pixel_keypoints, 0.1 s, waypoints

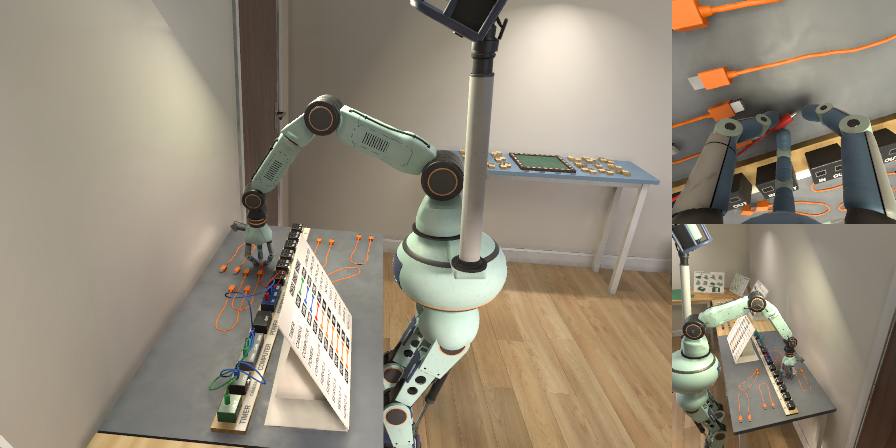R -256 125 1699, 0 85 52, 78 -33 54, 26, tips 0 -15 147, 28 16 147, -13 7 146. Base. Camera 843, 4 -91 -41

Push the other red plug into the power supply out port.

R422508491420556493429550490t500499501i499500500m501500500 B500500500
